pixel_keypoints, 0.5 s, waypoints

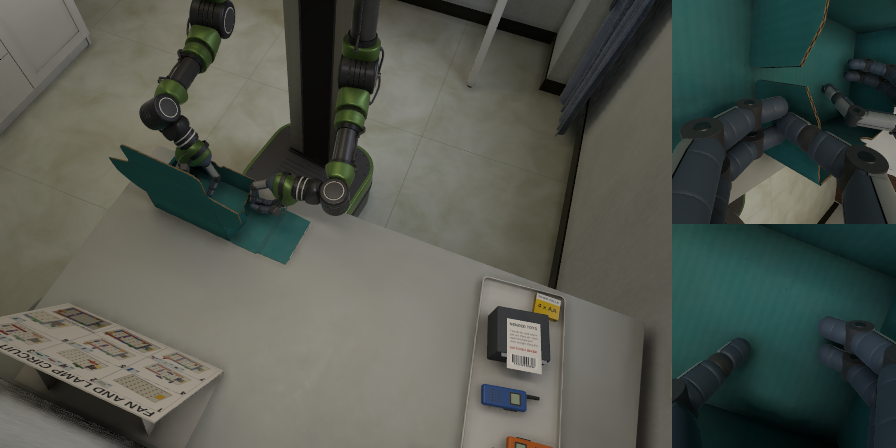R -380 -92 1297, -11 78 61, -99 -6 -9, 50, tips 0 -34 145, 12 33 147, -12 33 147. L -214 -61 1249, -76 23 61, -57 -67 -47, 0, tips 0 4 143, 12 -6 146, -12 -5 146. Base. Camera 1904, 4 -49 -87

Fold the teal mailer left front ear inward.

R359396510377454510347450509t500489501i500500500m500502500 L425432498400439514406446514t500498500i500504499m500504499 B500500500
